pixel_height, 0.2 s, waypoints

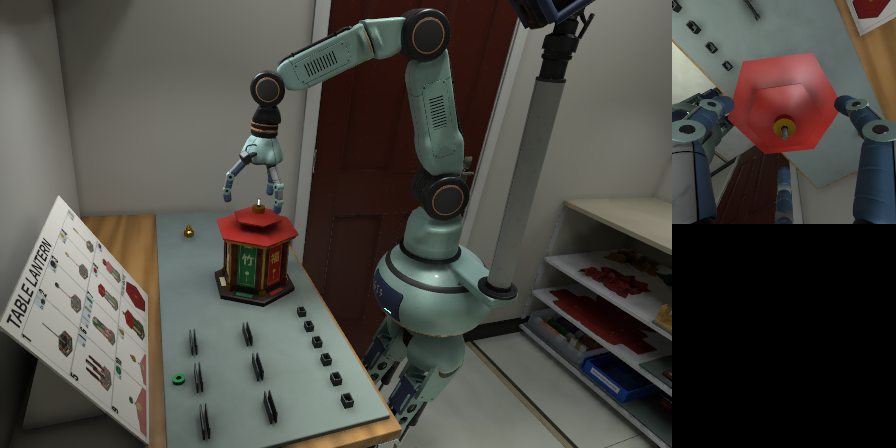R -137 372 938, -2 100 -3, -71 1 70, 123, tips 0 -69 147, 61 35 147, -60 35 147. Base. Camera 626, 5 40 91, 99 -13 0

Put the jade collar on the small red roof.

R252194272501479500483t500505500i490495500m510494500 B500500500
